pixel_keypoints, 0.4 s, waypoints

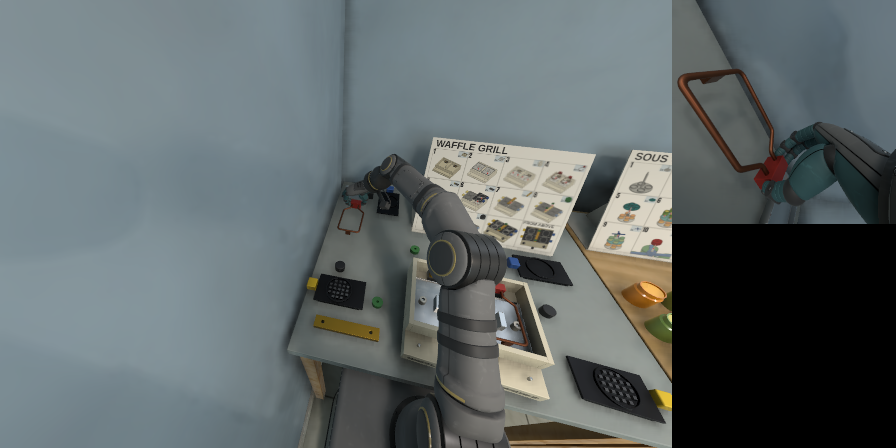R 68 -75 775, 9 40 91, -97 -17 17, 31, tips 13 16 104, 20 60 105, 5 60 105. Base. Camera 563, 0 -70 -71

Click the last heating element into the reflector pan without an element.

R564420328564461350551458350t501517497i499490498m500493498 B500500500
